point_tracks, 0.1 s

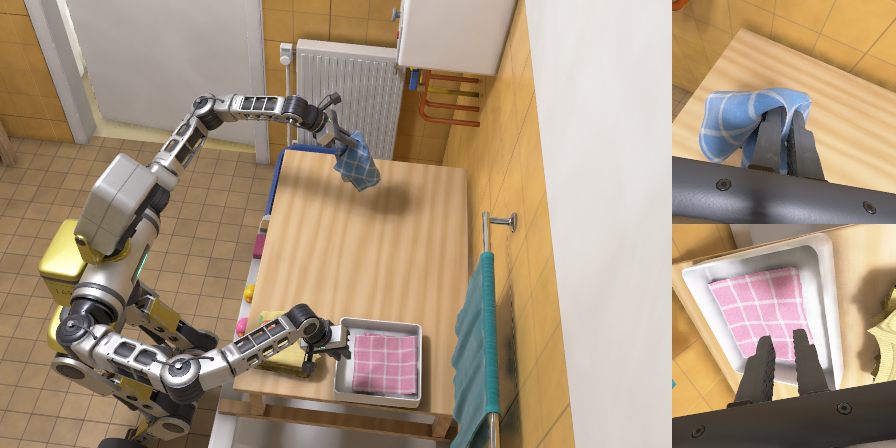R 16 329 1701, 44 52 73, -90 19 40, 18. L 47 -236 1932, 75 34 56, 10 78 -62, 7. Base. Camera 2484, 4 -62 -78
0: (319.6, 334.9, 1.613)
1: (348.2, 353.0, 1.694)
2: (334.5, 354.8, 1.709)
10: (319.4, 122.2, 1.865)
11: (352.2, 143.6, 1.924)
12: (351.1, 136.9, 1.941)
base: (0.000, 0.000, 0.000)

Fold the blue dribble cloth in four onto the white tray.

10: (312.1, 120.5, 1.835)
11: (345.6, 143.3, 1.891)
12: (345.0, 137.0, 1.907)
